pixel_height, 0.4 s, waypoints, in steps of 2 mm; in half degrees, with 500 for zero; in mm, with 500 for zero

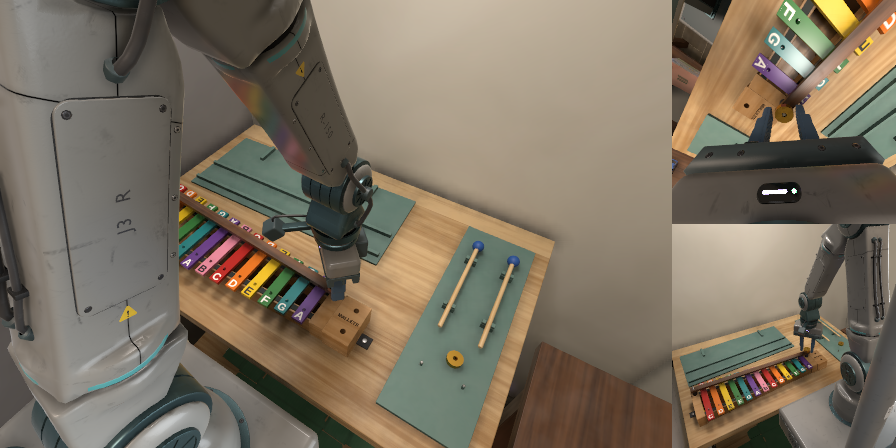R 2 529 358, -1 100 0, -21 0 98, 33. Camera 1436, 0 73 68, 100 -1 0

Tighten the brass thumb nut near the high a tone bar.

R334282453500500500485
